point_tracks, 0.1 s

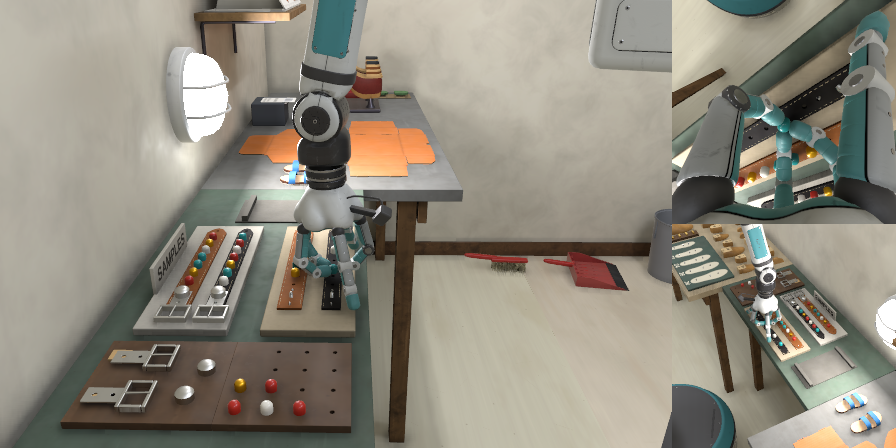R -4 77 890, 7 92 40, -100 5 5, 11, tips 0 -13 133, 99 -32 141, 8 11 132, -8 11 132, -98 -32 142. Base. Camera 437, -1 -92 -40
0: (327.1, 200.8, 0.843)
1: (342.1, 271.2, 0.889)
2: (322.8, 272.1, 0.891)
3: (0.000, -0.013, 0.133)
4: (0.099, -0.032, 0.141)
5: (0.008, 0.011, 0.132)
6: (-0.008, 0.011, 0.132)
7: (-0.098, -0.032, 0.142)
base: (0.000, 0.000, 0.000)

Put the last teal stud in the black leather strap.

0: (326.9, 202.7, 0.844)
1: (341.0, 273.0, 0.890)
2: (323.8, 273.7, 0.892)
3: (0.000, -0.012, 0.131)
4: (0.104, -0.034, 0.137)
5: (0.007, 0.009, 0.131)
6: (-0.007, 0.009, 0.130)
7: (-0.104, -0.033, 0.137)
